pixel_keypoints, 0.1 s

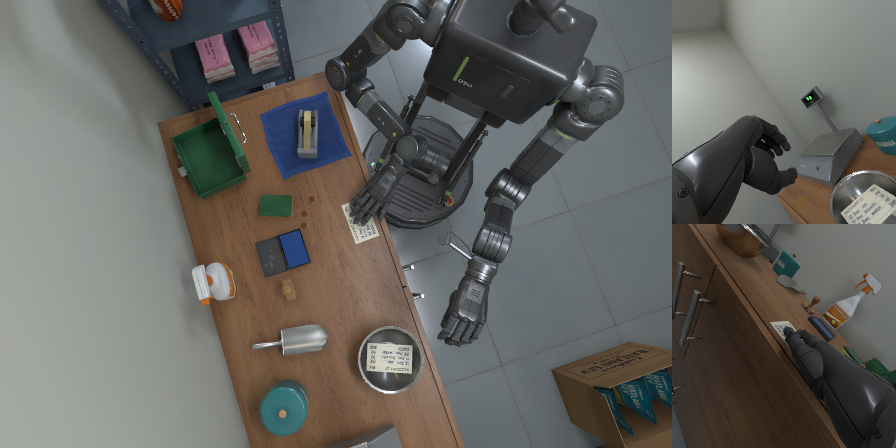R 129 -69 1346, -16 32 94, -62 71 -34, 29, tips 55 104 74, 27 143 97, 4 153 102, -18 145 97, -40 120 89. L 248 241 981, -31 77 56, 25 -51 83, 26, tips 15 -26 124, 21 -67 125, 4 -68 125, -12 -68 121, -28 -70 110. Camera 2155, 0 -13 -99

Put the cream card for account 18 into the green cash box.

R550444503545457504534476502t500500500i500501500m500500500r500500500l499502497 L632603500607647497606665503t500500500r500500500l500500500
